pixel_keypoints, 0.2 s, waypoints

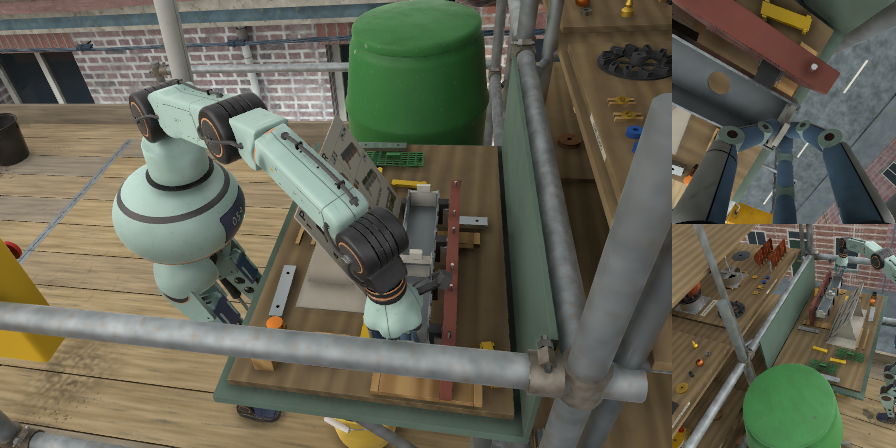R 114 202 841, 26 71 65, -18 70 -69, 4, tips 0 -13 147, 6 5 145, -6 5 146. Base. Camera 879, -11 -75 -65

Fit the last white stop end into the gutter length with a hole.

R554616501568670503567693498t500496500i504502500m496501500 B500500500
